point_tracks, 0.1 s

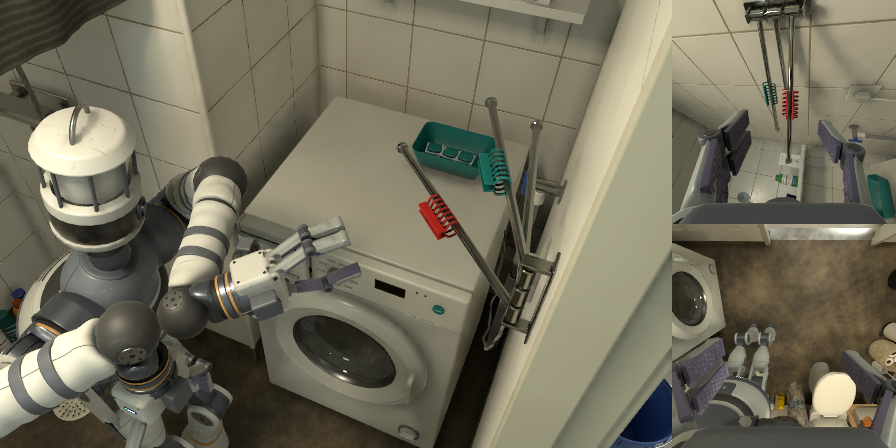R -227 278 831, 1 68 73, -42 66 -62, 120. L 10 40 809, 94 -35 -1, 23 61 75, 78. Camera 1071, -1 -68 -73
0: (151.1, 380.5, 0.744)
1: (199.9, 381.4, 0.875)
2: (140.0, 469.4, 0.788)
10: (259.1, 283.7, 0.809)
11: (350.2, 272.7, 0.846)
12: (333.9, 230.7, 0.772)

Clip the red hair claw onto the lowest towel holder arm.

0: (151.4, 380.7, 0.744)
1: (200.2, 381.5, 0.875)
2: (140.3, 469.5, 0.789)
10: (247.9, 288.3, 0.808)
11: (339.6, 277.4, 0.845)
12: (322.2, 234.7, 0.770)
